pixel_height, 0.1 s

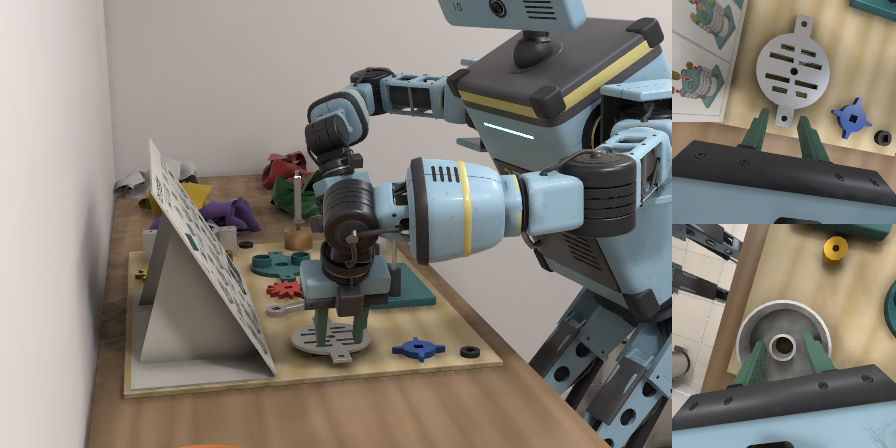R 38 504 1851, 28 91 -32, -76 0 -65, 50. L 0 479 1249, -8 91 41, 98 0 19, 40. Base. Camera 536, 0 25 97, 100 1 0

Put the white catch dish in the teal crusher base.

R356235032500500500460 L338334057 B500500500
